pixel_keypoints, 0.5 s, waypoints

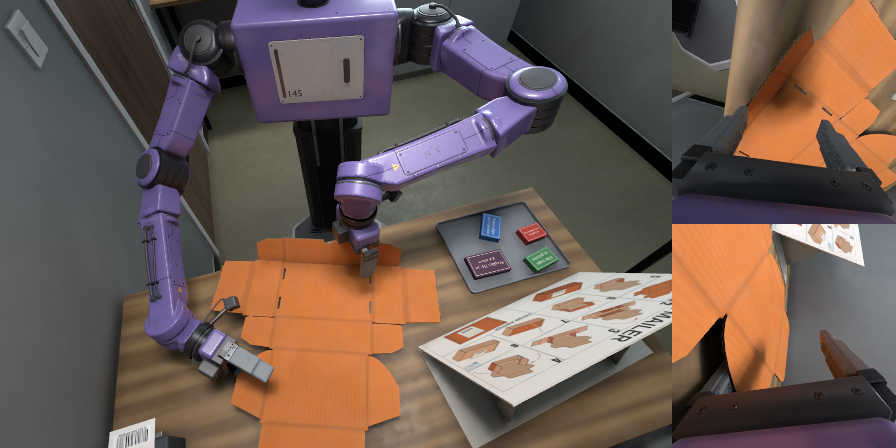R -132 286 635, 89 44 -13, 16 -56 -81, 94. L 42 62 737, 2 61 79, 42 72 -56, 94. Base. Camera 1579, -5 -57 -82

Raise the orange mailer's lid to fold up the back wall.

R374681500 L517498491540572499492540466
